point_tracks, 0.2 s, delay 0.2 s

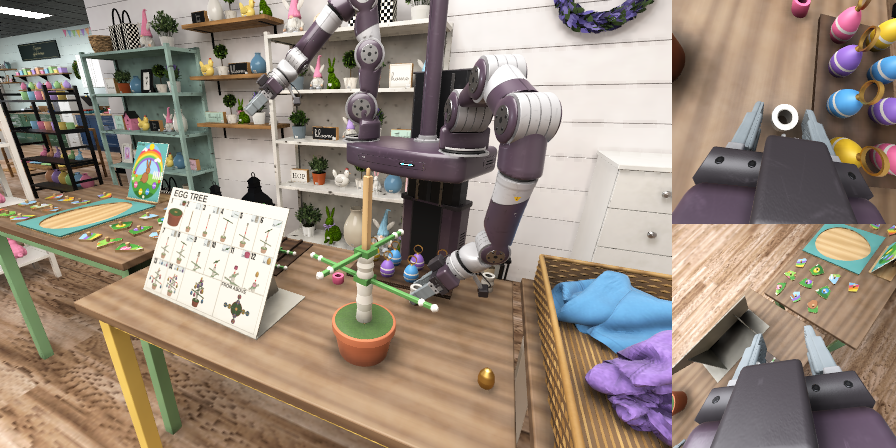R -283 -375 1089, -70 71 2, -33 -34 88, 56. L 209 175 854, -61 56 56, 45 -34 83, 56. Base. Camera 1269, -1 -93 -36
0: (274.5, 82.7, 1.087)
1: (250.3, 109.5, 1.056)
2: (248.0, 108.5, 1.123)
10: (453.5, 268.1, 0.787)
11: (419.4, 283.3, 0.886)
12: (412.1, 298.5, 0.823)
base: (0.000, 0.000, 0.000)

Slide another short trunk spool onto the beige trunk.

0: (274.5, 82.6, 1.087)
1: (250.4, 109.5, 1.056)
2: (248.0, 108.5, 1.123)
10: (452.5, 268.7, 0.789)
11: (418.5, 284.0, 0.888)
12: (411.3, 299.1, 0.825)
